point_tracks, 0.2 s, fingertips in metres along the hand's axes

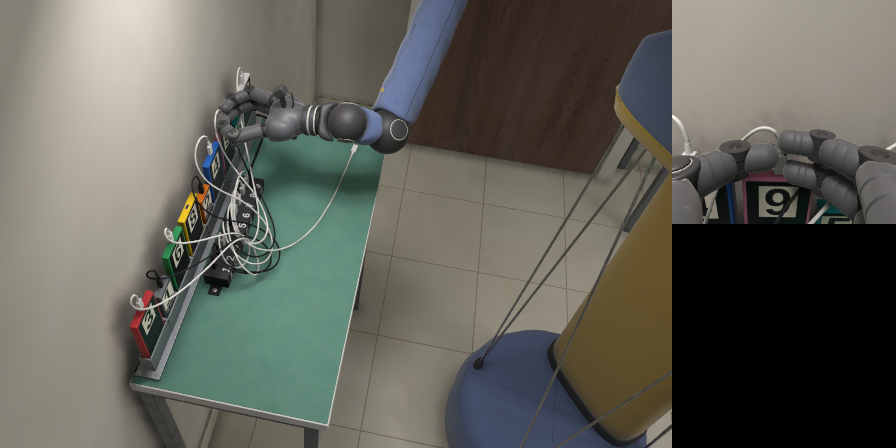R -232 -224 1296, -97 -10 24, 23 -76 61, 1, tips 0 -16 159, 15 4 160, -15 10 162. Base. Camera 1889, 4 -61 -79
0: (276.9, 117.3, 1.267)
1: (219.7, 117.0, 1.290)
2: (223.1, 110.3, 1.302)
3 thumb: (0.000, -0.016, 0.159)
4 index: (0.015, 0.004, 0.160)
5 middle: (-0.015, 0.010, 0.162)
base: (0.000, 0.000, 0.000)

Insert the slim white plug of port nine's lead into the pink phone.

0: (276.8, 117.4, 1.268)
1: (219.2, 118.0, 1.288)
2: (223.6, 109.5, 1.304)
3 thumb: (0.000, -0.018, 0.158)
4 index: (0.015, 0.015, 0.160)
5 middle: (-0.015, 0.015, 0.160)
